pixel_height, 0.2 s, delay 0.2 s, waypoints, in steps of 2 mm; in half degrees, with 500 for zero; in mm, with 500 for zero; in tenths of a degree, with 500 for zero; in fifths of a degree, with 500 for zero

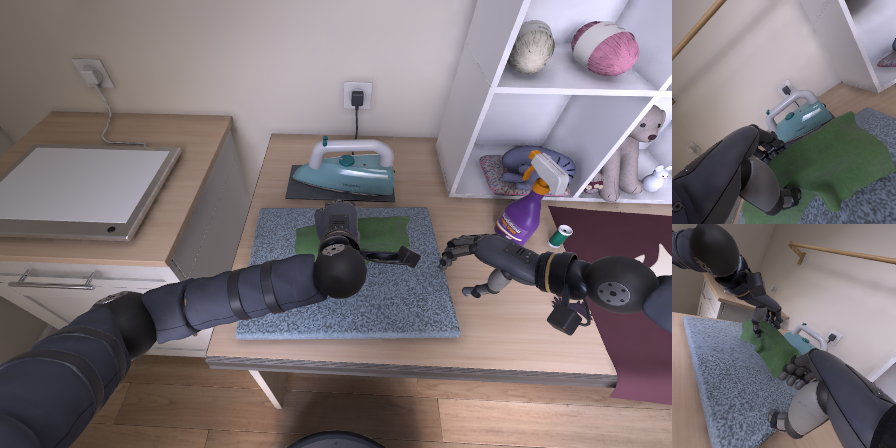R 220 504 297, -37 92 13, -58 -34 74, 43, tips 14 18 124, 21 76 125, 4 76 125, -13 77 122, -27 79 110. L 21 511 404, 3 92 40, 5 40 -92, 47, tips 16 -16 124, 21 -78 126, 4 -77 125, -13 -75 122, -28 -74 109. Base. Head 0 50. Camera 1368, 0 77 64, 100 0 0

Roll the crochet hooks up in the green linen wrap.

R457276432500500500499t500500500i500499500m500500500r500500500l500499500 L345231429501500500485t500487498i500507499m500502500r500503500l500499500 B500500500 E500499
